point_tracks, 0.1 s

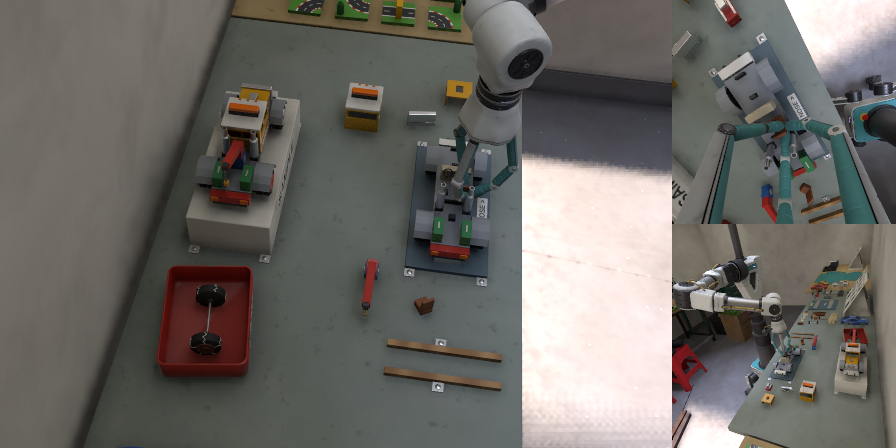R 201 -51 1260, -6 59 81, 37 76 -53, 3, tips 0 -7 198, 6 4 198, -7 6 199. Camera 1016, 3 -61 -79
0: (483.1, 136.6, 1.163)
1: (463.3, 184.1, 1.266)
2: (470.1, 195.2, 1.254)
3: (0.000, -0.007, 0.198)
4: (0.006, 0.004, 0.198)
5: (-0.007, 0.006, 0.199)

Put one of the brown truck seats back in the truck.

0: (483.6, 136.5, 1.161)
1: (464.2, 184.7, 1.263)
2: (470.2, 194.4, 1.252)
3: (0.000, 0.001, 0.196)
4: (-0.006, -0.003, 0.194)
5: (0.006, -0.003, 0.193)
